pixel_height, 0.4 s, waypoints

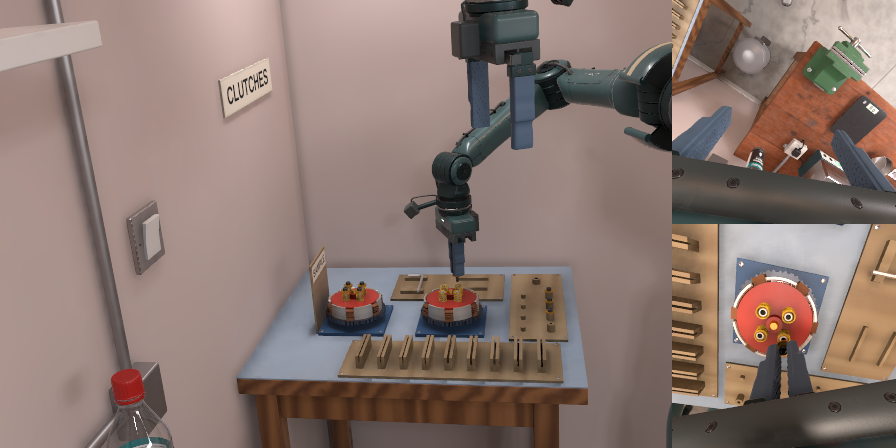R 188 616 1514, 0 100 0, -19 0 98, 9. L 158 187 850, 0 100 0, 18 0 -98, 110. Base. Camera 724, -3 31 95, 100 9 0

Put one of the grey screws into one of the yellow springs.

R457269104500500500492 L499125537 B500500500
